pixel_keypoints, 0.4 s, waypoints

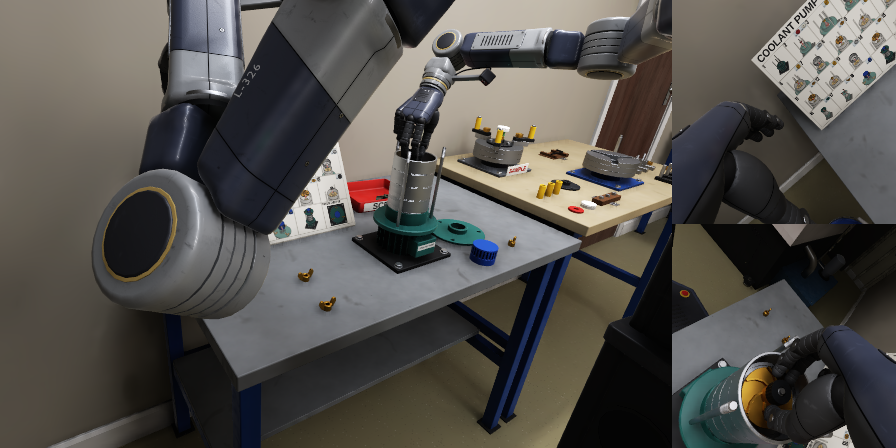R 175 -153 932, -9 90 44, -61 30 -74, 29, tips 15 25 124, 24 69 126, 6 69 125, -10 40 66, -22 39 60. L -175 -130 592, -8 90 44, 41 43 -81, 96, tips 15 12 123, 21 -106 124, 4 -106 125, -13 -107 122, -28 -104 102. Base. Camera 491, 8 -90 -43

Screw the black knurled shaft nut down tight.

R589310501584392498575397504t500504500i500495500m500495500r500500500l500500500 L369218501382376501367344501 B500500500
